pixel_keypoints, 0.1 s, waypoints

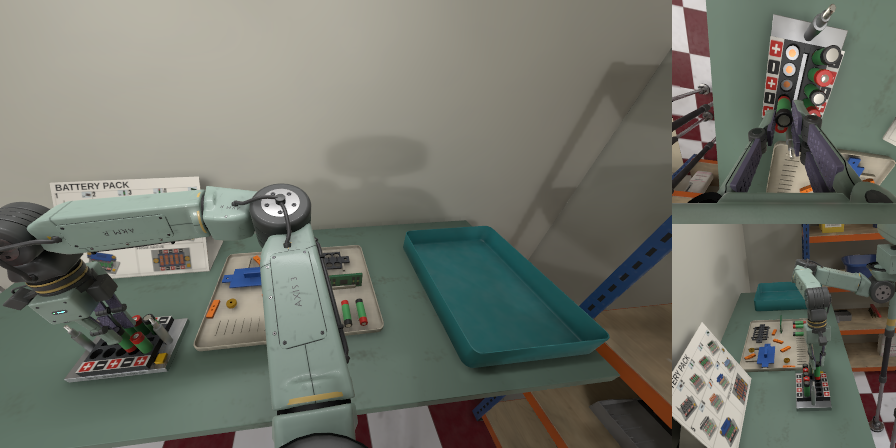R -445 213 463, 0 81 58, -27 -56 78, 20. Base. Camera 560, 0 -81 -58

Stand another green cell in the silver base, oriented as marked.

R243602507279664523284651490 B499500500
